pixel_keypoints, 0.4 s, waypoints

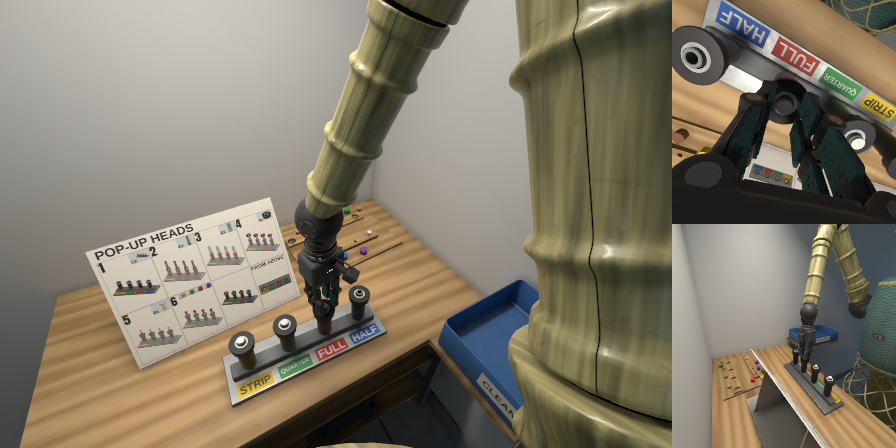R -29 169 665, 0 78 62, -78 39 -48, 26. Base. Camera 711, 0 -78 -63

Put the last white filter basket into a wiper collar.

R493508515503560516484576512 B500500500
